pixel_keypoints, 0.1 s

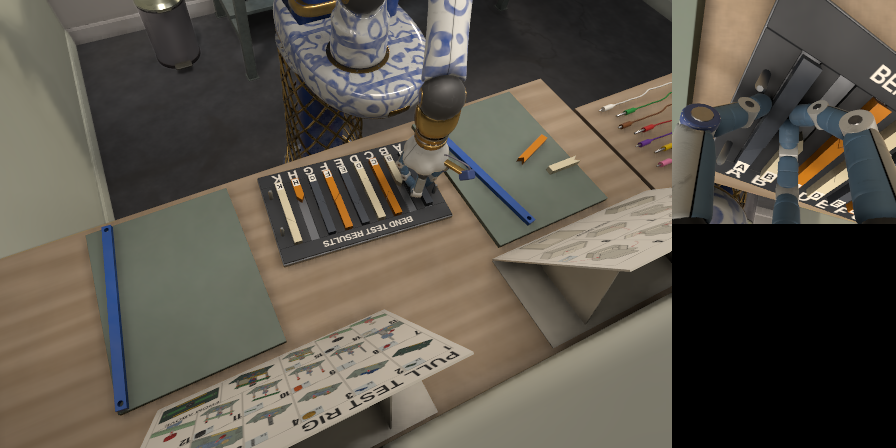R 175 -85 887, 2 48 88, -94 30 -14, 14, tips 0 -21 146, 8 10 142, -7 10 142. Base. Camera 751, 3 -50 -87

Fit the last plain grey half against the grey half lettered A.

R590387500590435501571444499t500494500i509503502m491503502 B500500500
